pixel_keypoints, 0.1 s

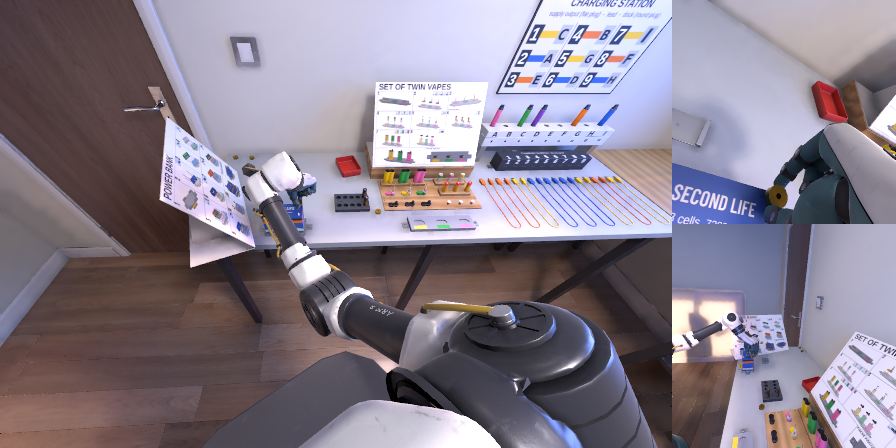R -118 -72 780, -1 66 76, 22 -74 64, 7, tips 14 31 125, 17 61 126, 6 45 70, -9 41 62, -22 41 56. Base. Head -32 47. Camera 646, 2 -66 -75

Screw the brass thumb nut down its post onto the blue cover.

R458419500460471496464460504t503497499i498504499m500500499r500500500l500500499 B500500500 E500500
